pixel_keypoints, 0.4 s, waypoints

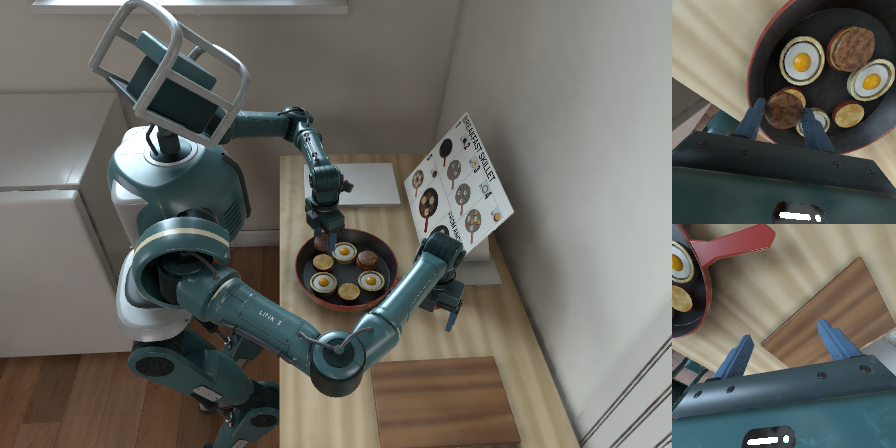R 196 198 1125, -2 70 71, 90 33 -30, 90. L -31 43 1360, -2 71 70, 57 59 -57, 51. Base. Camera 1068, 3 -71 -70

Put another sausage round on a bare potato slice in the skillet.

L487497507494556509480534504 B500500500
